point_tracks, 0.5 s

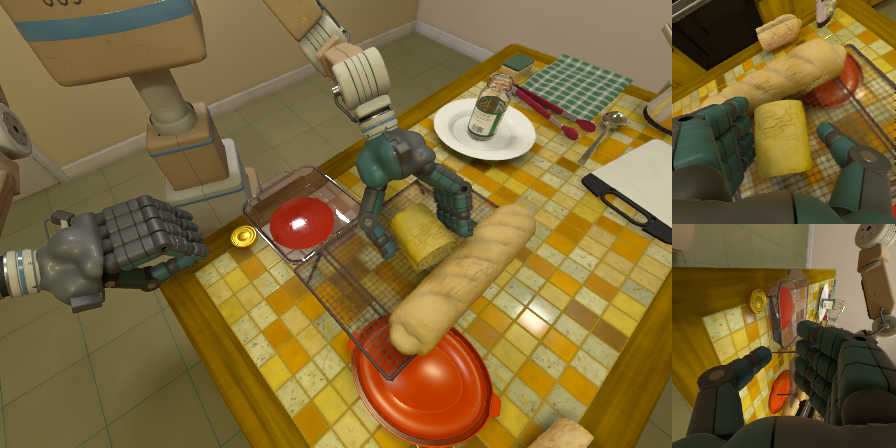R -262 41 529, 73 -12 67, 38 -75 -55, 34, tips 0 -32 180, 43 28 184, 14 28 184, -14 28 183, -43 28 183. L 145 13 540, 40 89 22, -92 40 6, 97, tips 0 63 180, 43 -59 184, 14 -59 184, -14 -59 184, -43 -59 184. Camera 588, -4 -58 -81
0: (93.4, 260.8, 0.449)
1: (180.0, 257.6, 0.544)
2: (183.4, 235.3, 0.515)
3: (0.000, -0.032, 0.180)
4: (0.043, 0.028, 0.184)
5: (0.014, 0.028, 0.184)
6: (-0.014, 0.028, 0.183)
7: (-0.043, 0.028, 0.183)
10: (393.6, 166.2, 0.513)
11: (387.4, 243.6, 0.543)
12: (449.8, 216.9, 0.536)
13: (0.000, 0.063, 0.180)
14: (0.043, -0.059, 0.184)
15: (0.014, -0.059, 0.184)
16: (-0.014, -0.059, 0.184)
17: (-0.043, -0.059, 0.184)

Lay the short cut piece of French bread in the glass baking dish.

0: (93.3, 260.7, 0.449)
1: (179.9, 257.5, 0.544)
2: (183.3, 235.3, 0.515)
5: (0.014, 0.028, 0.183)
10: (393.5, 166.1, 0.513)
11: (394.7, 240.3, 0.542)
12: (442.2, 220.1, 0.537)
13: (0.000, 0.051, 0.180)
14: (0.043, -0.049, 0.184)
15: (0.014, -0.049, 0.184)
16: (-0.014, -0.049, 0.184)
17: (-0.043, -0.049, 0.184)
